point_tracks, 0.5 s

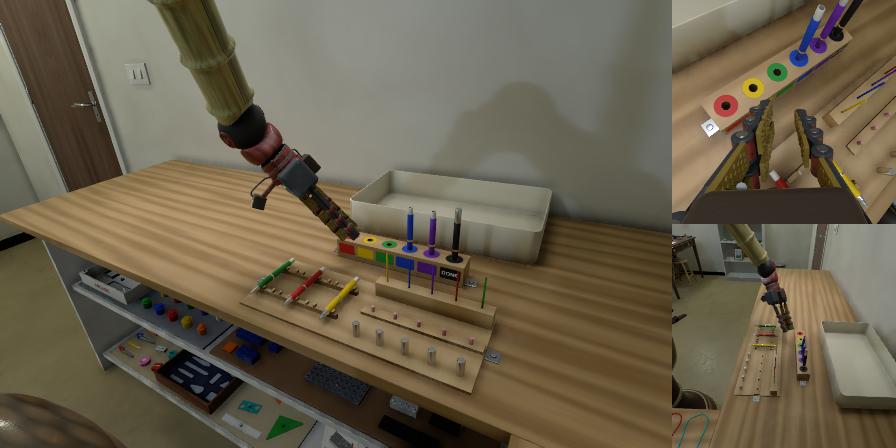R 22 10 749, 66 65 37, 33 20 -92, 24. Base. Camera 436, -7 -90 -44
0: (304.3, 186.6, 0.704)
1: (342.0, 225.5, 0.769)
2: (349.8, 230.1, 0.728)
base: (0.000, 0.000, 0.000)

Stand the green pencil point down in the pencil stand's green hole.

0: (300.1, 174.5, 0.702)
1: (312.6, 229.3, 0.763)
2: (325.7, 232.3, 0.729)
